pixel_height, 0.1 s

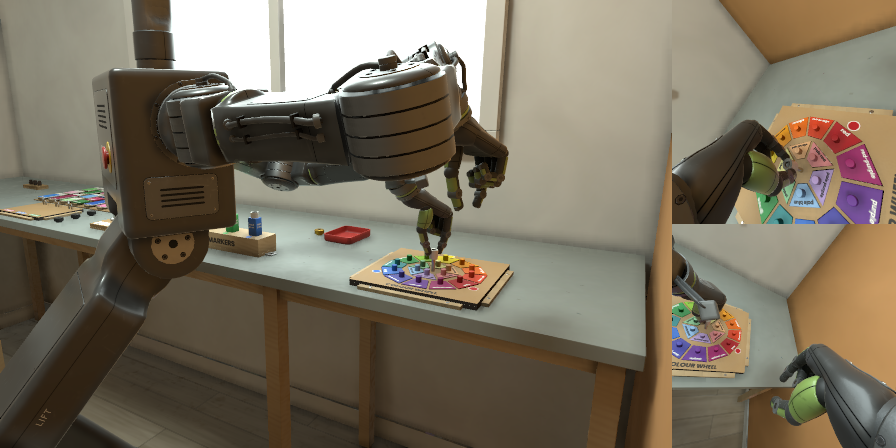R 211 151 789, 1 100 0, 87 -1 50, 13, tips 15 27 124, 15 67 125, 7 44 74, -10 40 66, -22 39 60. L 212 306 1048, 2 100 0, -93 2 -36, 5, tips 16 -33 125, 15 -60 126, 7 -45 63, -10 -43 56, -22 -42 51. Base. Camera 372, 0 23 97, 100 0 0

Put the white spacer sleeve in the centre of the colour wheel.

R467200221500500500499t500500500i500500500m500500500r500500500l500500500 L433253053500500500495t501491498i501509496m500500500r500500500l500500500 B500500500
